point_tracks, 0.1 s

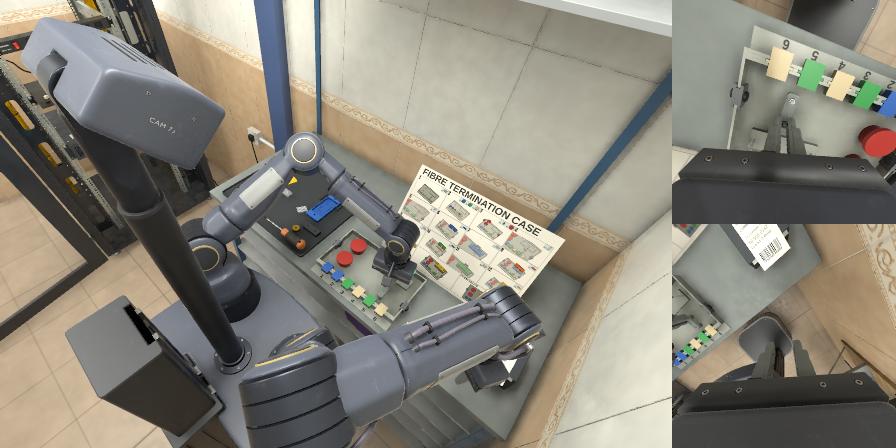R 230 275 630, -2 65 76, 28 73 -62, 26. L 157 177 983, -3 65 76, -87 -39 30, 7. Base. Camera 902, 2 -65 -76
0: (478.0, 344.5, 0.539)
1: (450.0, 356.3, 0.644)
2: (462.2, 380.5, 0.615)
10: (394.7, 259.8, 0.892)
11: (383.7, 280.8, 0.987)
12: (392.2, 284.8, 0.979)
base: (0.000, 0.000, 0.000)

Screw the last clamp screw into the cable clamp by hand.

0: (477.9, 344.3, 0.539)
1: (450.0, 356.2, 0.644)
2: (462.2, 380.4, 0.616)
10: (394.5, 259.2, 0.894)
11: (385.6, 280.1, 0.990)
12: (390.0, 284.9, 0.979)
